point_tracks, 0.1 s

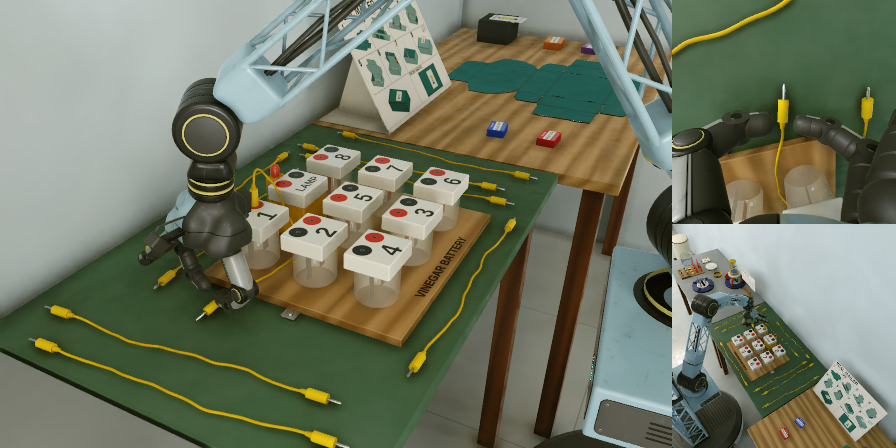R -178 102 967, -9 82 56, -73 -44 53, 20, tips 0 -23 157, 30 123 159, 0 20 160, -30 123 159. Base. Camera 598, 0 -87 -50
0: (210.9, 225.4, 0.899)
1: (220.9, 300.4, 0.956)
2: (203.5, 287.0, 0.977)
3: (0.000, -0.023, 0.157)
4: (0.030, 0.123, 0.159)
5: (0.000, 0.020, 0.160)
6: (-0.030, 0.123, 0.159)
base: (0.000, 0.000, 0.000)

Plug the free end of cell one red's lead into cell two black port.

0: (211.3, 236.4, 0.911)
1: (221.0, 309.8, 0.968)
2: (203.8, 296.5, 0.988)
3: (0.000, -0.023, 0.158)
4: (0.030, 0.124, 0.157)
6: (-0.030, 0.126, 0.156)
